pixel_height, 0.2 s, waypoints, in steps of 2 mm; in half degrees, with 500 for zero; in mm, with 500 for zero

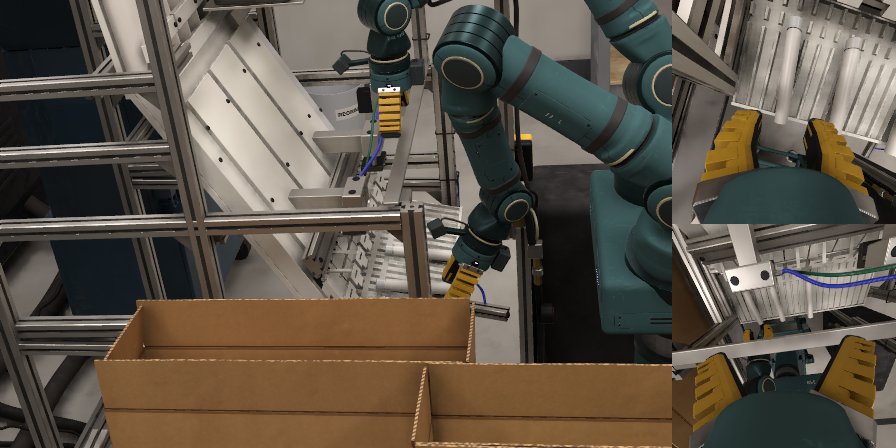R 13 731 1586, 0 100 0, 16 0 99, 87. L 83 1003 1466, -49 87 2, 4 0 100, 47. Camera 1829, -6 50 86, 99 12 0

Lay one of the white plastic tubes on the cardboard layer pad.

R395120549 L450291409500499501499
